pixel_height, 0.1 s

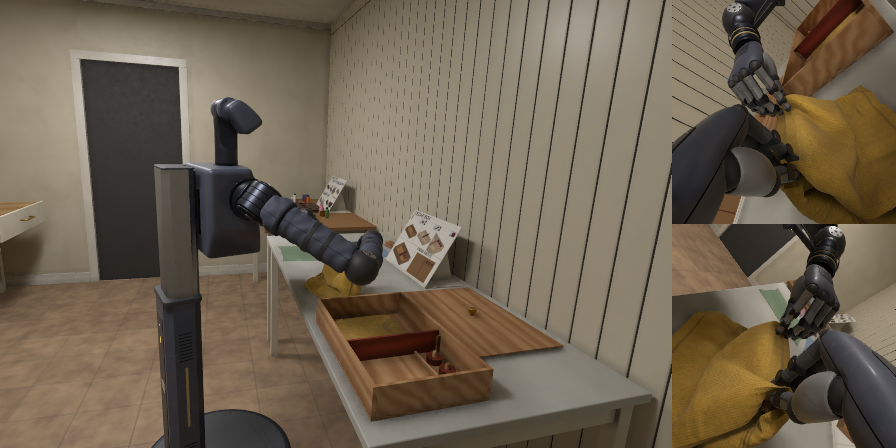R 74 477 1474, 2 91 42, -52 -34 78, 0, tips 15 39 125, 21 53 126, 3 49 126, -13 47 122, -27 49 109. L -2 477 1586, 39 91 -14, -52 35 78, 0, tips 16 -41 125, 22 -54 127, 3 -49 127, -13 -47 122, -28 -49 109. Base. Camera 605, 1 21 98, 100 -4 0

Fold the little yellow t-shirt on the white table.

R353268115501501498500t505539479i498475489m502488493r500500500l500500500 L333259115501499498500t504460478i496525488m503512492r500500500l500499500 B500500500
